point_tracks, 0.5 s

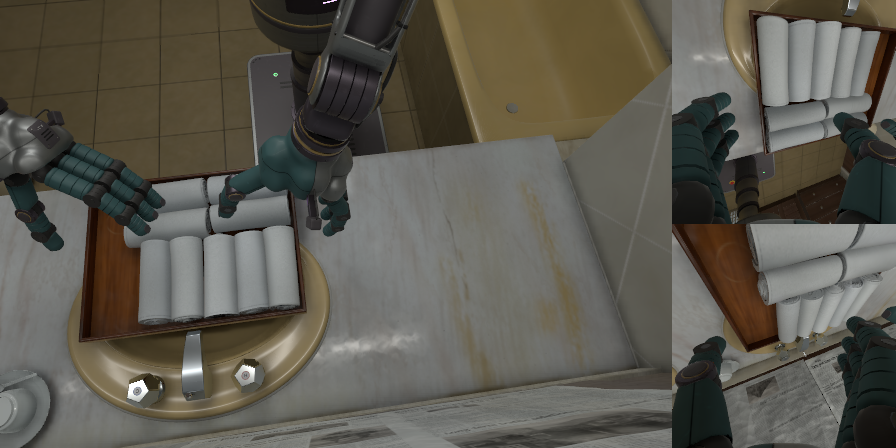R -454 2 779, 38 69 61, 92 -24 -30, 202, tips 0 -119 232, 37 116 235, 0 116 235, -37 116 235. L -109 -28 812, -34 42 84, -93 -2 -37, 175, tips 0 103 232, 37 -101 235, 0 -100 234, -37 -100 234. Camera 914, 2 -34 -94
0: (43.2, 175.7, 0.705)
1: (52.5, 237.8, 0.811)
2: (140.7, 209.6, 0.746)
3: (0.000, -0.119, 0.232)
4: (0.037, 0.116, 0.235)
5: (0.000, 0.116, 0.235)
6: (-0.037, 0.116, 0.235)
10: (296.0, 177.6, 0.712)
11: (229.1, 207.0, 0.776)
12: (326.3, 210.6, 0.848)
13: (0.000, 0.103, 0.232)
14: (0.037, -0.101, 0.235)
15: (0.000, -0.100, 0.234)
16: (-0.037, -0.100, 0.234)

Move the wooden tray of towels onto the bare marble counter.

0: (35.4, 177.0, 0.719)
1: (46.2, 240.0, 0.822)
2: (130.2, 211.1, 0.752)
10: (276.6, 185.7, 0.717)
11: (210.0, 214.7, 0.777)
12: (307.5, 218.7, 0.854)
13: (0.000, 0.103, 0.231)
14: (0.037, -0.101, 0.234)
